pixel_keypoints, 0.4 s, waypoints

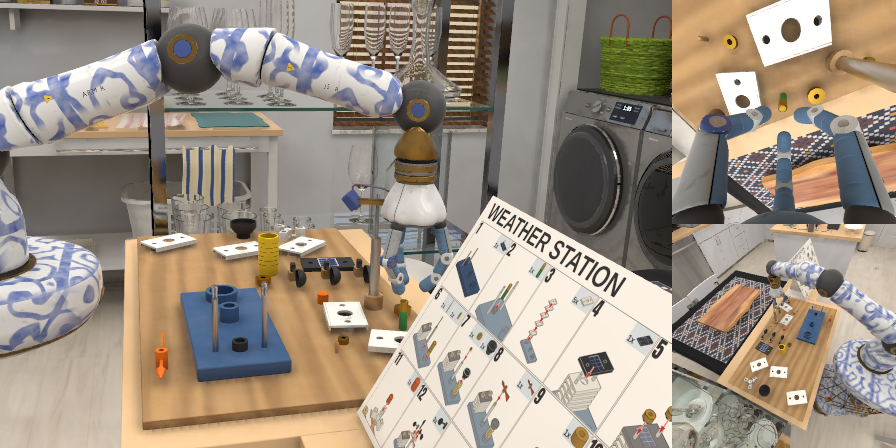R 107 83 1092, -3 97 26, 65 -18 74, 30, tips 0 -25 146, 19 11 146, -19 11 146. Base. Camera 1336, 3 -96 -27

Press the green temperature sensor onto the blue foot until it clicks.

R576466501565590505580582496t500502501i501500500m499500500 B500500500
